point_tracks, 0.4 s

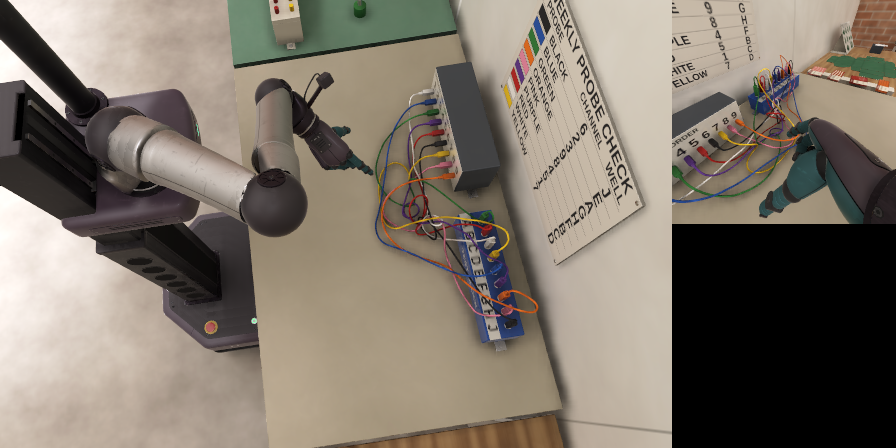R 50 -167 1142, 56 0 83, 43 85 -29, 72, tips 15 -12 123, 15 105 123, 6 43 74, -9 40 66, -21 39 59. Base. Camera 1168, -5 -33 -94
0: (326.7, 143.2, 1.043)
1: (348.2, 134.0, 1.155)
2: (366.0, 166.5, 1.128)
3: (0.015, -0.012, 0.123)
4: (0.015, 0.105, 0.123)
5: (0.006, 0.043, 0.074)
6: (-0.009, 0.040, 0.066)
7: (-0.021, 0.039, 0.059)
base: (0.000, 0.000, 0.000)

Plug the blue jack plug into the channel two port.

0: (317.6, 155.4, 1.032)
1: (338.4, 145.8, 1.147)
2: (357.8, 177.5, 1.119)
3: (0.015, -0.012, 0.124)
5: (0.006, 0.044, 0.074)
6: (-0.009, 0.041, 0.066)
